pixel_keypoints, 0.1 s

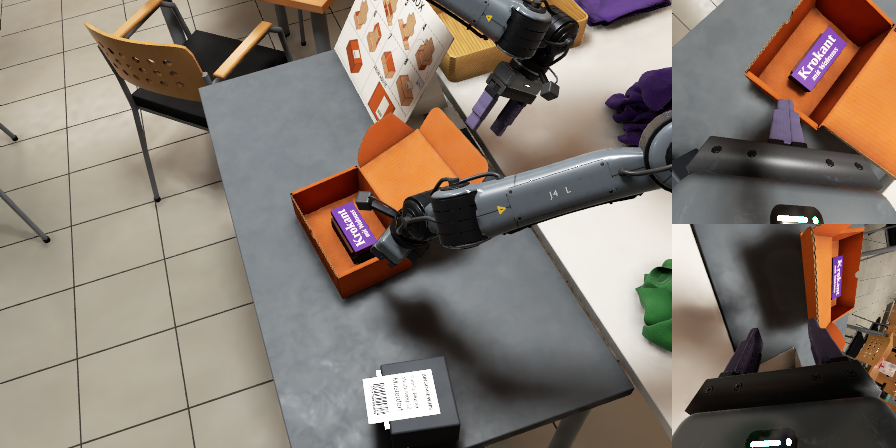R 295 -195 1231, -45 73 51, -79 -6 -61, 64. L 81 49 1134, -30 31 90, 60 -68 43, 0. Base. Camera 1052, -11 -61 -79

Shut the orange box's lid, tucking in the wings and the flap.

R673295519650376517623366516 L573520522549543520543554520 B500500500
